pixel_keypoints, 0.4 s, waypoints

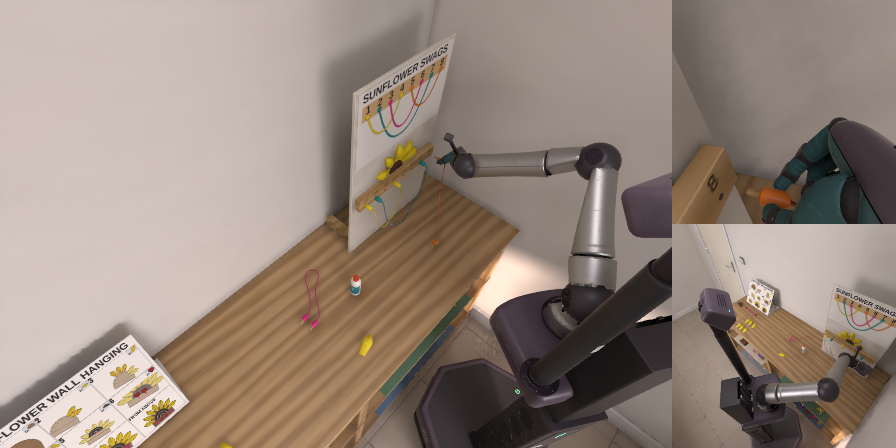R 395 -238 1481, -44 9 89, 73 -54 42, 4, tips 16 33 124, 16 60 126, 6 44 68, -9 41 61, -22 40 55. Base. Camera 2096, -1 -62 -79

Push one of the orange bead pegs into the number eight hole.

R626391500601405501603402498t500505499i500496498m500500500r500500500l500499500 B500499500
